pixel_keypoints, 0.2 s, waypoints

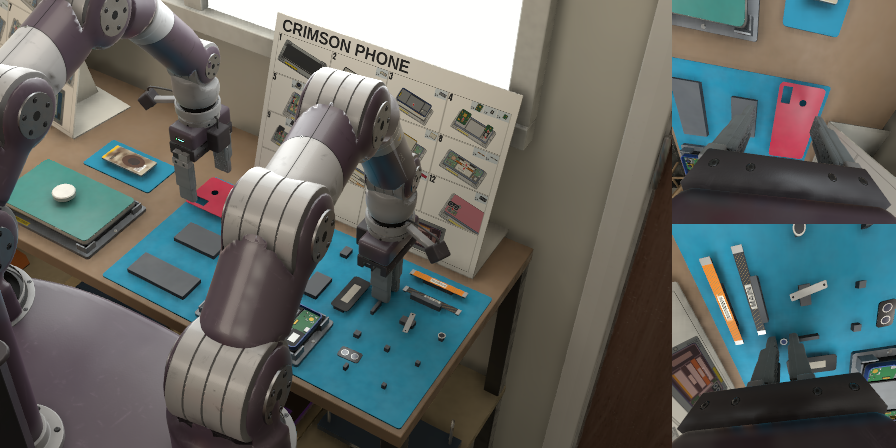R 75 95 1458, -1 74 67, -53 57 -63, 17. L -210 -74 1563, -1 74 67, 54 -56 62, 78. Base. Camera 1066, 1 -74 -67

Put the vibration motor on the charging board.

R552508502554585502542607502 L363340500 B500500500
